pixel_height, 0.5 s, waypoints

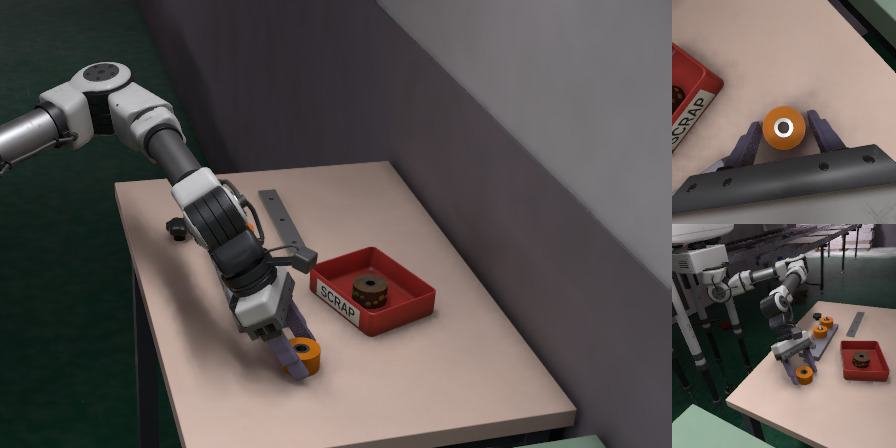R 2 862 1216, 52 85 -6, -10 -1 -99, 64. Camera 882, 3 48 88, 100 -5 0

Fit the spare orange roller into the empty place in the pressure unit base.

R301353020500500500476
